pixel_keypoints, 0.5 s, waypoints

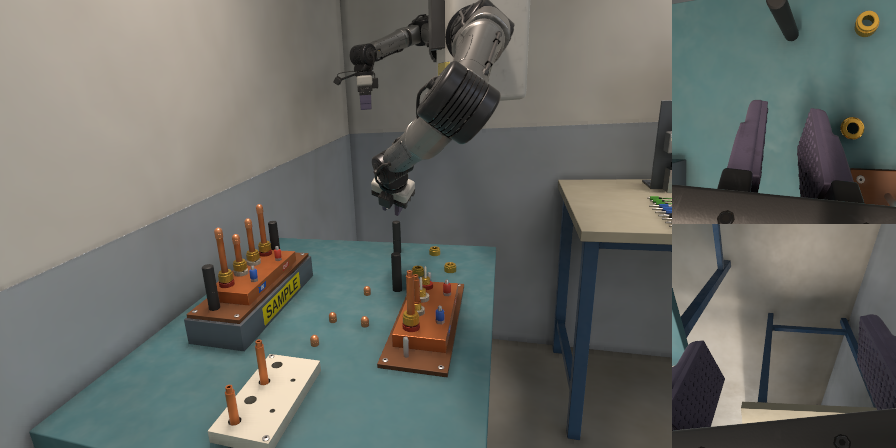R 110 -432 1689, 8 95 30, 7 -31 95, 94. L 149 -49 1203, 12 51 85, 85 39 -35, 25. Base. Camera 519, -8 -95 -30

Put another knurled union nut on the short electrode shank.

R527270500 L563431497587475481570473489 B500500500
